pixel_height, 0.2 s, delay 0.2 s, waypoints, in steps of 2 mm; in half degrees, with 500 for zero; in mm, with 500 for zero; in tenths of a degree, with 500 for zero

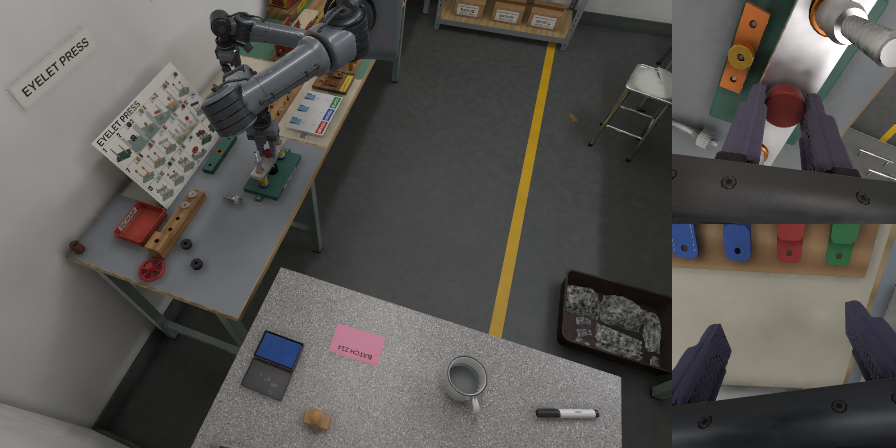R -423 984 1368, 0 100 0, -12 0 -99, 94. L -263 1002 979, 0 100 0, 100 0 -10, 30. Base. Camera 1919, -3 83 56, 100 4 0

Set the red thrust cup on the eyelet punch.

R234075468 L267152455500500500490 B500500500
